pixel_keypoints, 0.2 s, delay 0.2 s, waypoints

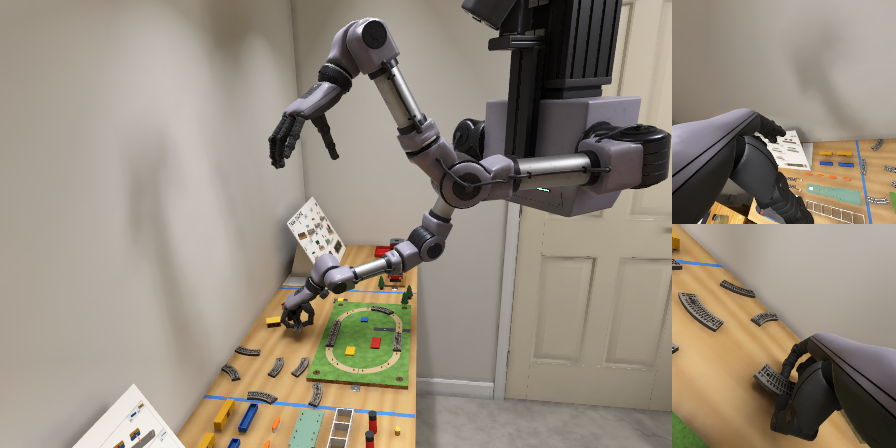R -121 329 1353, 4 95 31, -100 3 3, 11, tips 15 27 108, 22 62 109, 5 45 64, -12 42 57, -28 39 53. L -57 -128 810, 5 95 30, 91 -17 38, 96, tips 15 12 123, 26 -105 124, 5 -106 125, -16 -106 122, -40 -102 103. Base. Camera 1606, -5 -95 -30

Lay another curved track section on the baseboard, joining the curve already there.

R479589526483638528479640521t501503499i500497499m500500501r500499501l500498501 L465301500497394500440404500 B500500500
